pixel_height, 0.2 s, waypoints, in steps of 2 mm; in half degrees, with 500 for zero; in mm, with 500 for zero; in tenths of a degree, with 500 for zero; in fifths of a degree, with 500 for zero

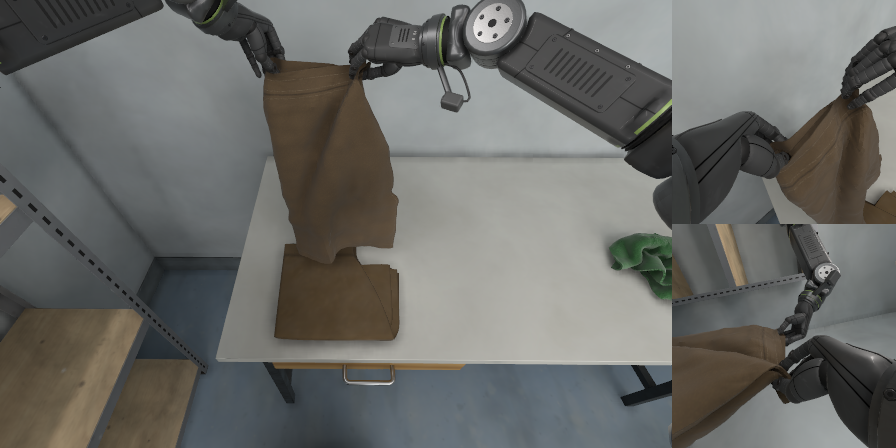R 43 217 520, -38 69 62, -90 -43 -6, 0, tips 14 37 103, 19 51 106, 0 48 106, -10 42 103, -23 42 92. L -96 218 519, 34 94 -4, -22 4 -98, 0, tips 9 -43 100, 18 -49 106, 1 -51 106, -10 -44 103, -24 -44 92. Base. Head 0 49. Camera 1504, 0 75 66, 100 0 0

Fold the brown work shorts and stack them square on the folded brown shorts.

R361072644500500500499t505534476i497474487m504486493r499499499l500500500 L277074643t509473481i498524488m503514493r500501500l500500500 B500500500
